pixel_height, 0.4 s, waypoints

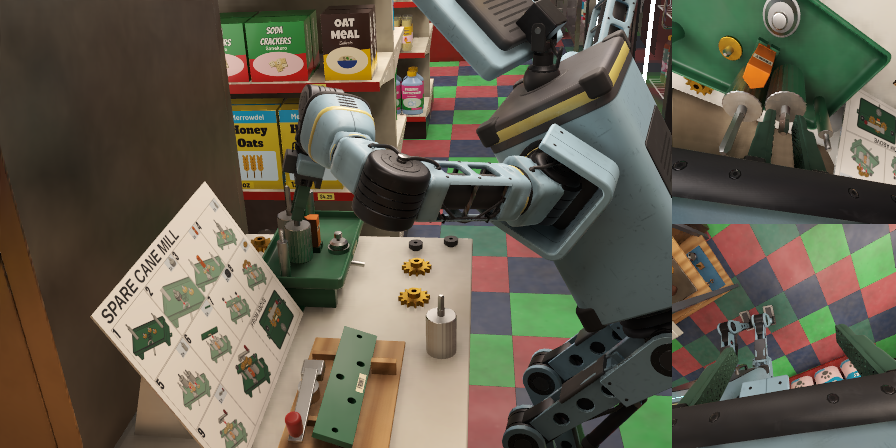R 358 442 1782, 0 100 0, 42 0 91, 110. L -111 586 1277, -30 95 -3, 9 0 -100, 20. Base. Camera 741, -3 44 90, 100 7 0

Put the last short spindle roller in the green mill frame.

R497055299 L293180216500500500500 B500500500
